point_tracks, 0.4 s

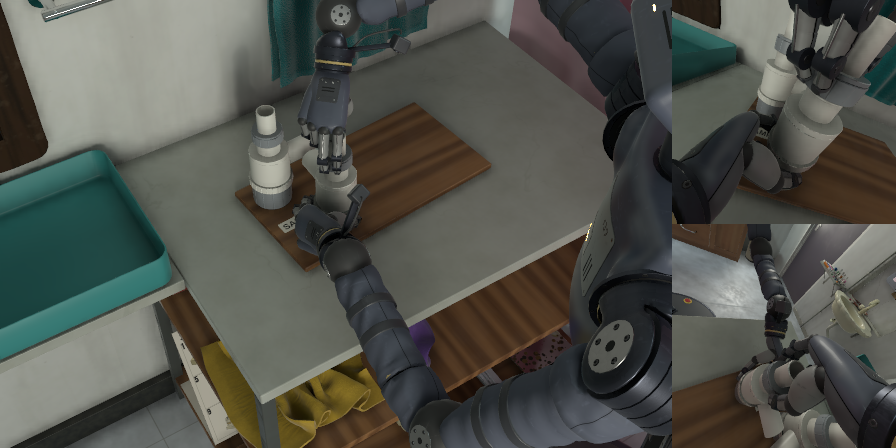R 0 -115 1444, 1 68 73, -21 72 -66, 50, tips 14 13 124, 24 77 125, 6 78 126, -10 42 56, -22 42 51. L -1 -20 1543, 37 -16 92, 90 32 -31, 62, tips 16 -9 125, 24 -86 125, 6 -86 125, -10 -43 56, -22 -42 51. Base. Camera 1165, -1 -68 -74
0: (333.7, 95.2, 1.356)
1: (339.2, 138.9, 1.467)
2: (330.1, 167.2, 1.421)
3: (0.014, 0.013, 0.124)
4: (0.024, 0.077, 0.125)
5: (0.006, 0.078, 0.126)
6: (-0.010, 0.042, 0.056)
7: (-0.022, 0.042, 0.051)
10: (307.2, 222.3, 1.433)
11: (355.6, 219.1, 1.531)
12: (313.6, 204.1, 1.556)
13: (0.016, -0.009, 0.125)
14: (0.024, -0.086, 0.125)
15: (0.006, -0.086, 0.125)
16: (-0.010, -0.043, 0.056)
17: (-0.022, -0.042, 0.051)
base: (0.000, 0.000, 0.000)

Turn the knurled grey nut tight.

0: (333.4, 96.1, 1.355)
1: (335.9, 135.6, 1.473)
2: (332.9, 171.4, 1.416)
3: (0.015, 0.006, 0.124)
4: (0.024, 0.086, 0.125)
5: (0.006, 0.086, 0.126)
6: (-0.010, 0.042, 0.059)
7: (-0.021, 0.040, 0.056)
10: (307.0, 222.5, 1.433)
11: (351.6, 217.9, 1.533)
12: (317.0, 205.6, 1.554)
13: (0.019, -0.053, 0.113)
14: (0.022, -0.062, 0.122)
15: (0.006, -0.063, 0.120)
16: (-0.010, -0.044, 0.056)
17: (-0.021, -0.042, 0.051)
